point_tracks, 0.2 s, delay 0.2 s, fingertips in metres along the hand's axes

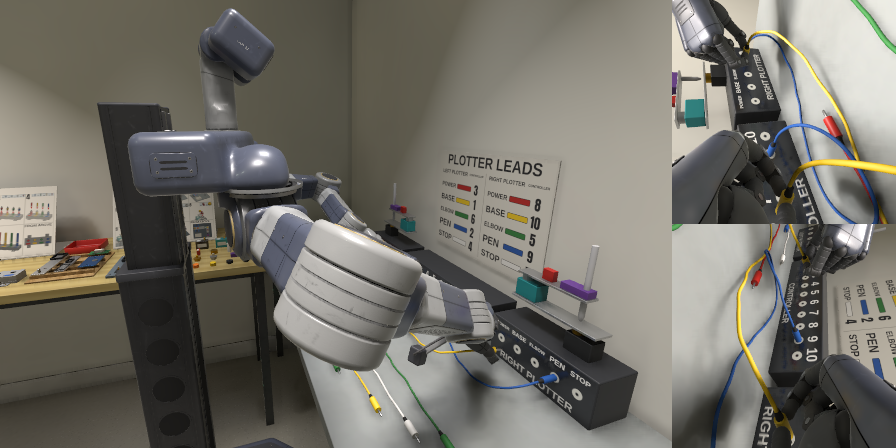R 300 249 665, 63 71 31, -5 -36 93, 1, tips 18 35 106, 18 57 108, 7 45 63, -10 43 56, -22 42 51. L 206 174 902, 58 58 57, -52 -27 81, 1, tips 18 -35 107, 18 -57 109, 7 -45 63, -10 -43 56, -22 -42 50. Base. Camera 486, -1 -96 -27
0: (456.0, 311.8, 0.627)
1: (490.7, 354.2, 0.655)
2: (485.5, 346.5, 0.675)
3 thumb: (0.018, 0.035, 0.106)
4 index: (0.018, 0.057, 0.108)
5 middle: (0.007, 0.045, 0.063)
6 ring: (-0.010, 0.043, 0.056)
7 little: (-0.022, 0.042, 0.051)
10: (390.5, 265.3, 0.834)
11: (409.9, 286.7, 0.911)
12: (415.5, 290.1, 0.893)
13 thumb: (0.018, -0.035, 0.107)
14 index: (0.018, -0.057, 0.109)
15 middle: (0.007, -0.045, 0.063)
16 ring: (-0.010, -0.043, 0.056)
17 little: (-0.022, -0.042, 0.050)
base: (0.000, 0.000, 0.000)

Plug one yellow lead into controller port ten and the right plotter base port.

0: (464.3, 314.4, 0.623)
1: (494.7, 353.3, 0.662)
2: (487.8, 346.7, 0.680)
3 thumb: (0.019, 0.044, 0.101)
4 index: (0.020, 0.048, 0.103)
5 middle: (0.007, 0.045, 0.062)
6 ring: (-0.010, 0.043, 0.055)
7 little: (-0.022, 0.043, 0.050)
10: (416.6, 278.1, 0.765)
11: (436.7, 303.8, 0.833)
12: (441.9, 308.4, 0.816)
13 thumb: (0.021, -0.055, 0.093)
14 index: (0.023, -0.037, 0.094)
17 little: (-0.021, -0.042, 0.050)
